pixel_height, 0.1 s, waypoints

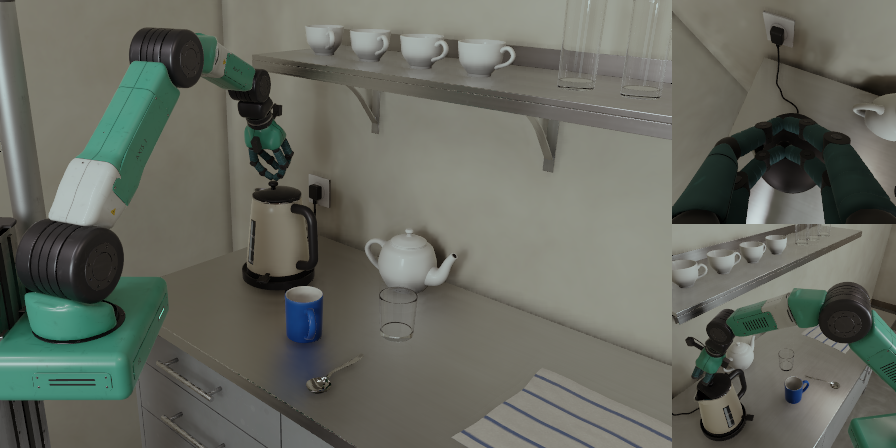R -140 469 1606, 17 88 43, 93 0 -37, 0, tips 18 -7 146, 18 6 146, -18 7 146, -18 -6 146. Camera 736, 0 35 94, 100 -1 0

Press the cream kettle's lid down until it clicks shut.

R270160297501500500528t500478501i500522501m500520501r500479501
